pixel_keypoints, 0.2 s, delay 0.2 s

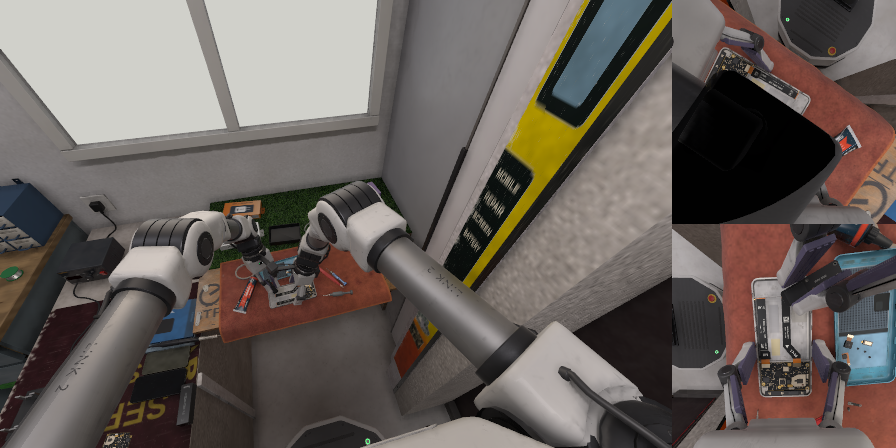R -133 218 872, -31 70 64, -28 -71 64, 71. L -203 195 847, 26 83 50, -72 51 -47, 15. Camera 807, 0 -67 -74

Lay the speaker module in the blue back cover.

R467567503461616507456583499 L417542508435583521439574519
